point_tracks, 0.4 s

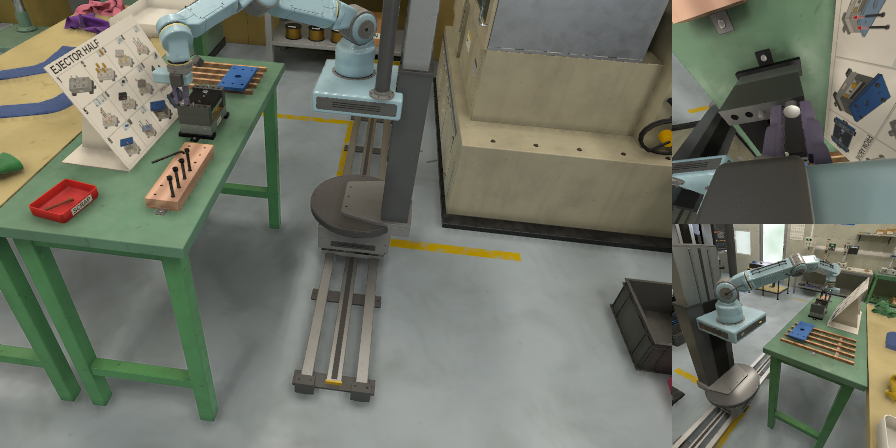R -445 -365 1466, -5 78 63, -99 -12 7, 16. Base. Camera 1597, 4 -77 -63
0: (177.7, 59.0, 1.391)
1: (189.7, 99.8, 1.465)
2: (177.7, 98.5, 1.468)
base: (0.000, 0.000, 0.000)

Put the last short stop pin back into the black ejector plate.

0: (177.5, 58.3, 1.390)
1: (186.9, 98.9, 1.464)
2: (180.2, 98.1, 1.466)
